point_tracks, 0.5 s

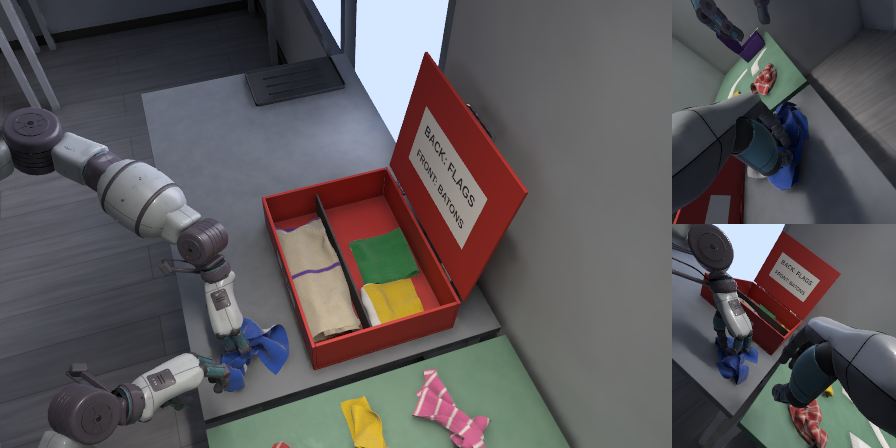R -257 316 1112, 21 49 85, 80 -59 14, 40, tips 21 28 153, 30 88 155, 6 88 154. L -230 261 1349, 14 60 79, -35 -71 61, 9, tips 22 -46 151, 30 -72 153, 6 -78 154. Base. Camera 1254, 0 -63 -78
0: (170.6, 372.4, 1.010)
1: (186.1, 399.4, 1.108)
2: (212.3, 379.7, 1.116)
3: (0.021, 0.028, 0.153)
4: (0.030, 0.088, 0.155)
5: (0.006, 0.088, 0.154)
10: (219.3, 311.2, 1.255)
11: (233.3, 331.2, 1.358)
12: (236.4, 341.6, 1.341)
13: (0.022, -0.046, 0.151)
14: (0.030, -0.072, 0.153)
15: (0.006, -0.078, 0.154)
base: (0.000, 0.000, 0.000)

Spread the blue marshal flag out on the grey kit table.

0: (170.6, 372.4, 1.010)
1: (186.0, 399.5, 1.107)
2: (212.3, 379.7, 1.116)
4: (0.030, 0.087, 0.155)
10: (219.3, 311.1, 1.255)
11: (233.5, 331.6, 1.357)
12: (236.3, 341.0, 1.341)
13: (0.022, -0.047, 0.152)
14: (0.029, -0.070, 0.153)
15: (0.006, -0.076, 0.153)
